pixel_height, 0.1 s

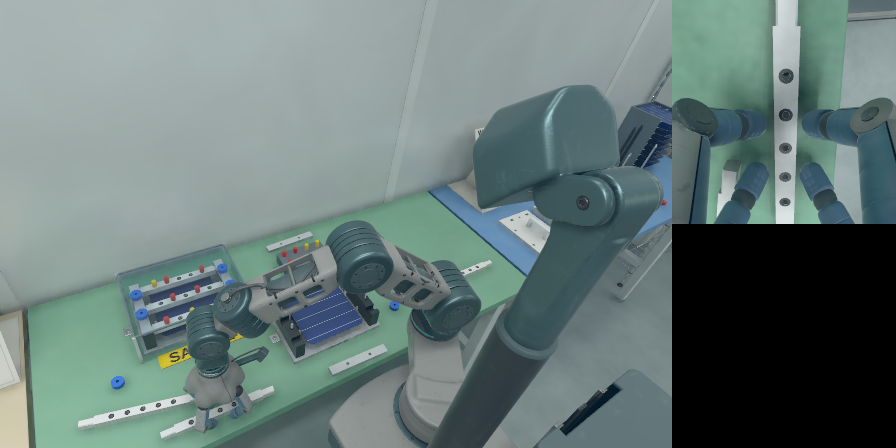R -158 894 439, 0 100 0, -29 0 -96, 46, tips 0 -32 157, 33 0 157, 0 33 157, -32 0 157. Base. Camera 921, 6 64 76, 100 -10 0

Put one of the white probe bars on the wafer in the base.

R220408018500500501486t500508498i488500497m500488496r512500496 B500500500
